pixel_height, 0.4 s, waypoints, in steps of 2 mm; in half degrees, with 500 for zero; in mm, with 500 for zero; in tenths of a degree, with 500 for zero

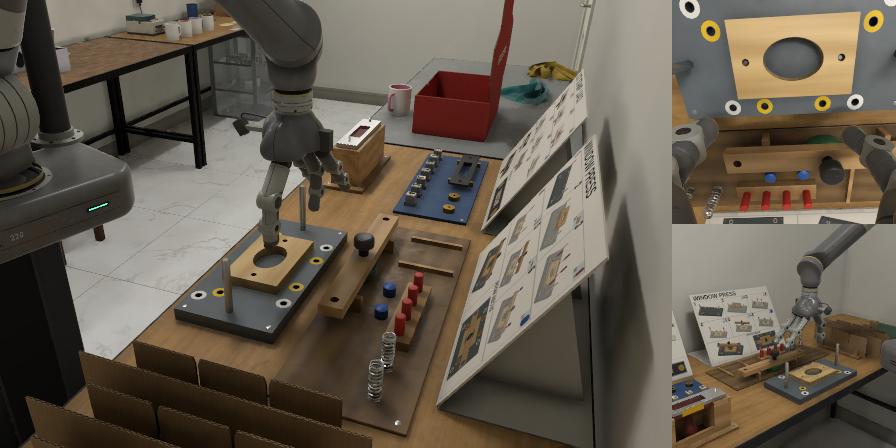R -58 425 840, 1 100 -1, 44 0 90, 116, tips 0 -74 176, 30 125 157, 0 65 178, -30 125 157. Base. Camera 1364, 1 46 89, 100 -2 0

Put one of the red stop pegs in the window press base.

R322231465502516498469t500513500i500500500m500480500r500500500 B500500500
